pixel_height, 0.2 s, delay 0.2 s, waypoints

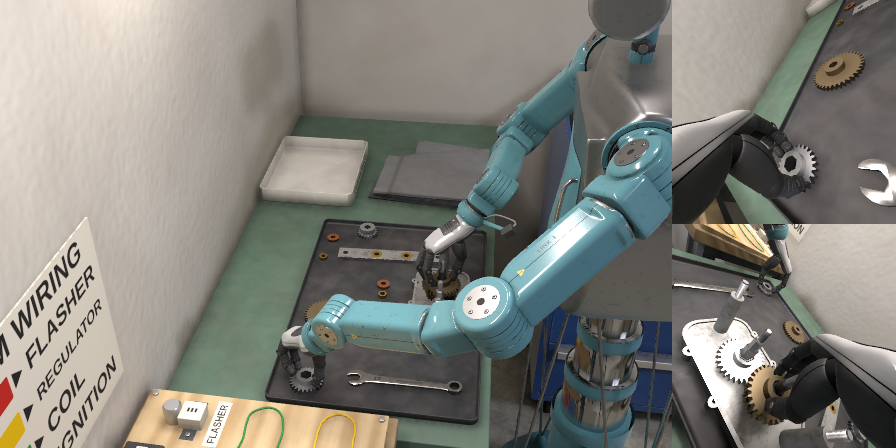R 191 1018 1320, -1 100 0, -98 -1 -19, 29, tips 15 23 124, 24 67 126, 6 67 125. L -86 1059 1088, 0 100 0, 73 0 -68, 38, tips 15 -20 125, 24 -74 126, 7 -73 126. Base. Camera 1089, -1 56 83, 100 3 0

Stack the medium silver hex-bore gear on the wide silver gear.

R441272081500499499508t500495500i500504500m500505500 L304374025500501500474t502476493i499513497m499512496 B500500500
